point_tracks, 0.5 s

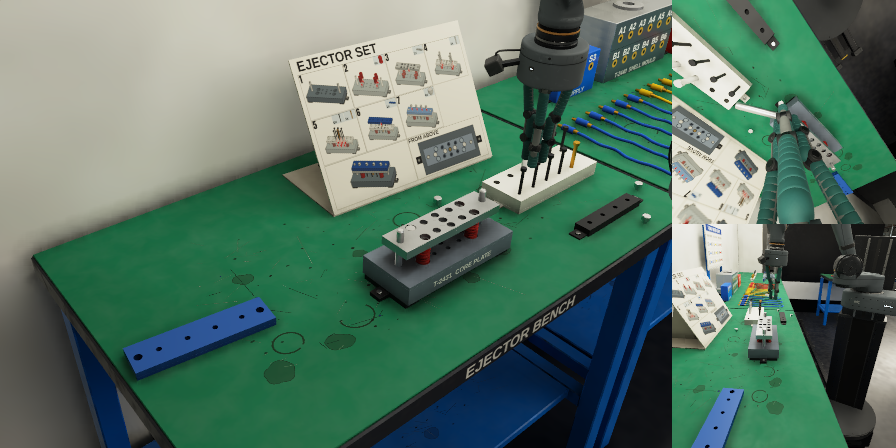R 334 -115 1154, 0 81 58, 62 45 -64, 14. Base. Camera 722, 0 -83 -56
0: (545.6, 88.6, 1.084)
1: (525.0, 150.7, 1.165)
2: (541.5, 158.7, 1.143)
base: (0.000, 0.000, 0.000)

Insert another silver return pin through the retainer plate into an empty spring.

0: (544.6, 79.5, 1.053)
1: (522.7, 139.8, 1.142)
2: (538.8, 145.1, 1.130)
